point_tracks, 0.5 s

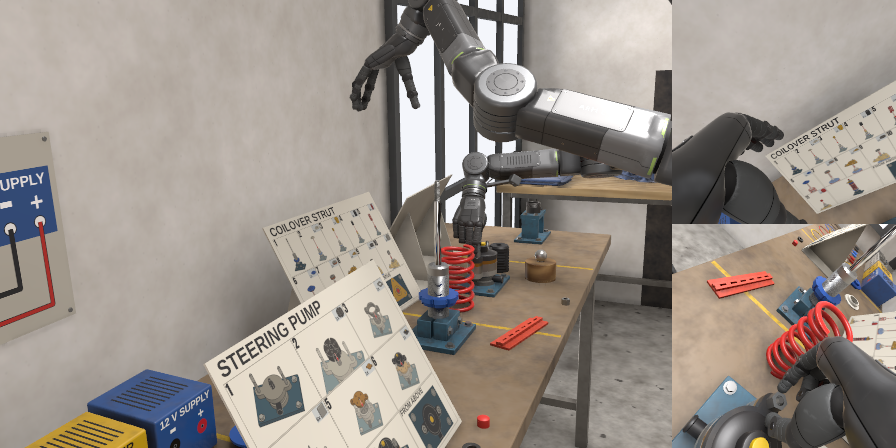R 357 69 1624, 5 97 23, -36 23 -91, 12, tips 15 28 124, 15 66 125, 6 43 74, -10 40 66, -21 39 60. L 106 -245 1295, 5 97 23, 88 7 -47, 96, tips 15 12 123, 21 -106 124, 4 -106 125, -13 -107 122, -28 -104 102. Base. Camera 567, -5 -97 -23
0: (475.0, 203.9, 1.596)
1: (476.0, 248.3, 1.638)
2: (474.1, 251.7, 1.609)
3: (0.015, 0.028, 0.124)
4: (0.015, 0.066, 0.125)
5: (0.006, 0.043, 0.074)
6: (-0.010, 0.040, 0.066)
7: (-0.021, 0.039, 0.060)
10: (385.3, 41.4, 1.268)
11: (413.9, 101.9, 1.268)
12: (361.5, 103.3, 1.323)
13: (0.015, 0.012, 0.123)
14: (0.021, -0.106, 0.124)
15: (0.004, -0.106, 0.125)
16: (-0.013, -0.107, 0.122)
17: (-0.028, -0.104, 0.102)
base: (0.000, 0.000, 0.000)

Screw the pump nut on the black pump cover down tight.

0: (475.1, 204.1, 1.596)
1: (475.3, 248.9, 1.635)
2: (475.0, 251.5, 1.612)
3: (0.015, 0.034, 0.125)
4: (0.015, 0.061, 0.125)
